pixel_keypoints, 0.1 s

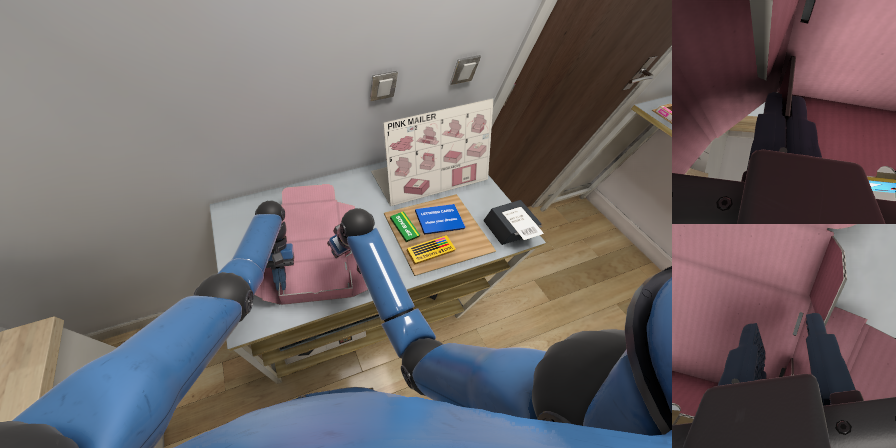R 17 76 898, -15 34 93, 84 -46 30, 34. L -164 181 895, 6 93 37, 99 -9 6, 5. Base. Head -8 56. Camera 887, 0 -56 -83

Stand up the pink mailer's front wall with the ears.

R506534473493566467503544476 L439536501448589501442589501 B500500500
